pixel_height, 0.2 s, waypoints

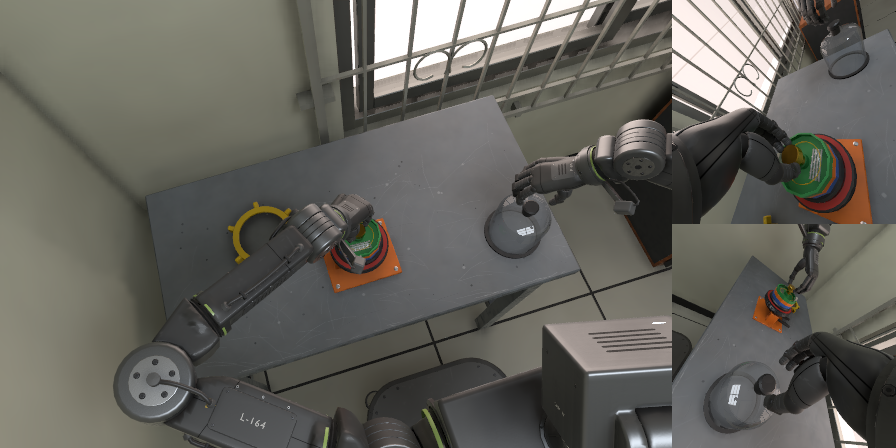R 319 872 383, 0 100 0, -99 0 11, 44, tips 12 11 105, 18 68 105, 3 67 105, -10 68 102, -23 70 92. L -11 886 338, 1 100 0, -56 0 -83, 24, tips 13 -21 105, 18 -57 106, 3 -56 106, -10 -57 102, -24 -59 92. Base. Camera 1044, -5 93 37, 100 6 0

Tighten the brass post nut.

R536199171500500500501t500500500i500500500m499500500r500500500l500500500 L357228157500500500483t502481494i500509496m500503498r500504500l500504500 B500500500
